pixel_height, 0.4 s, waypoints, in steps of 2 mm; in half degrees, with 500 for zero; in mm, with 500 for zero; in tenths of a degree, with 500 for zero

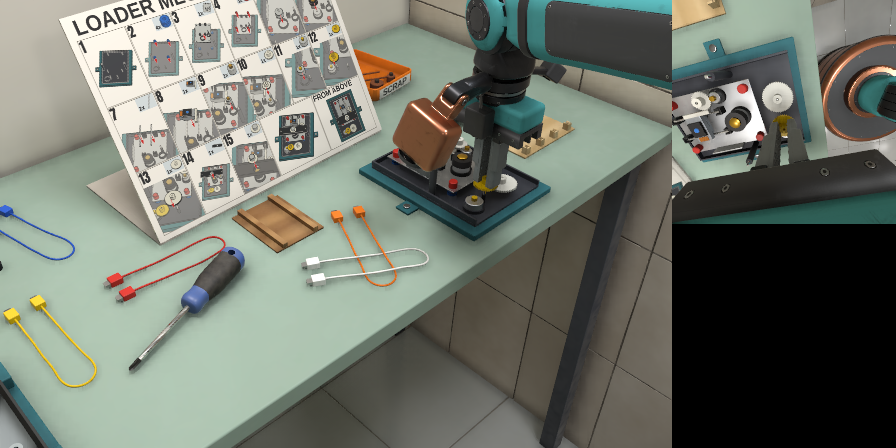R 200 551 832, 0 100 0, 67 0 -75, 11. Base. Camera 1460, 0 61 80, 100 0 0

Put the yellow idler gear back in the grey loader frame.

R485180450500500500489 B500500500
